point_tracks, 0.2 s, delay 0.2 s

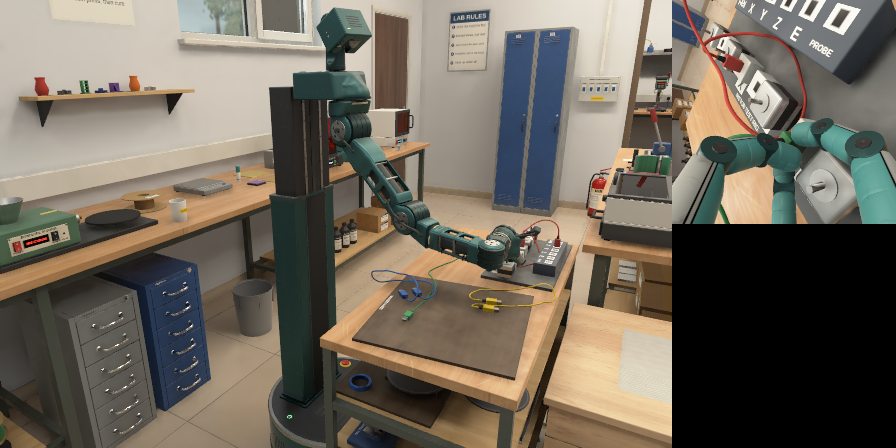R 526 94 1423, 46 35 82, -27 93 -24, 8, tips 0 6 134, 14 8 151, -14 8 150. Base. Camera 593, -2 -95 -30
0: (502.3, 241.7, 1.325)
1: (510.0, 249.8, 1.426)
2: (508.3, 258.6, 1.419)
3: (0.000, 0.006, 0.134)
4: (0.014, 0.008, 0.151)
5: (-0.014, 0.008, 0.150)
base: (0.000, 0.000, 0.000)

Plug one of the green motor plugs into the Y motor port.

0: (502.7, 241.2, 1.323)
1: (510.2, 250.6, 1.424)
2: (508.9, 256.9, 1.419)
3: (0.000, 0.005, 0.136)
4: (-0.002, -0.002, 0.142)
5: (0.002, -0.002, 0.141)
